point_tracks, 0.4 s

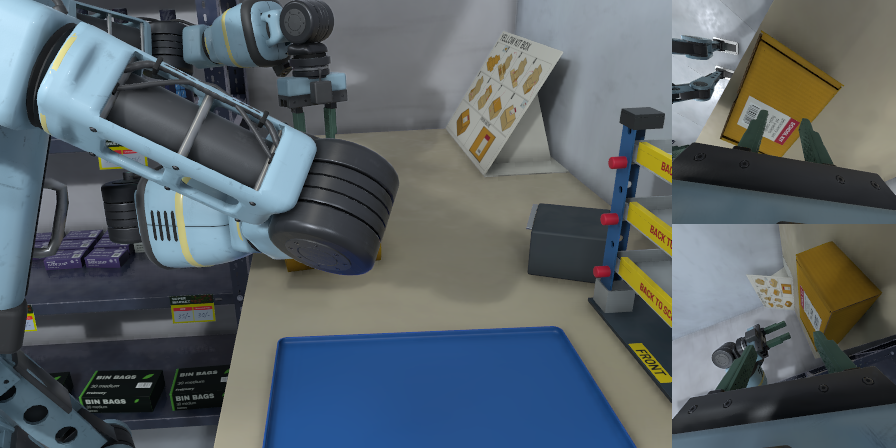R -116 -64 882, 60 -22 77, -12 93 36, 80. L -34 -140 1068, 7 95 32, 88 -20 42, 45. Base. Camera 454, -5 -92 -40
0: (191.7, 194.7, 0.790)
1: (258.3, 146.3, 0.864)
2: (253.7, 210.9, 0.900)
10: (310.3, 75.0, 1.030)
11: (332.0, 141.6, 1.081)
12: (299.2, 147.0, 1.054)
base: (0.000, 0.000, 0.000)

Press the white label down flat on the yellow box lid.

0: (191.8, 194.8, 0.790)
1: (258.3, 146.3, 0.864)
2: (253.7, 211.0, 0.900)
10: (323.7, 112.4, 0.988)
11: (347.1, 178.8, 1.041)
12: (310.7, 184.3, 1.028)
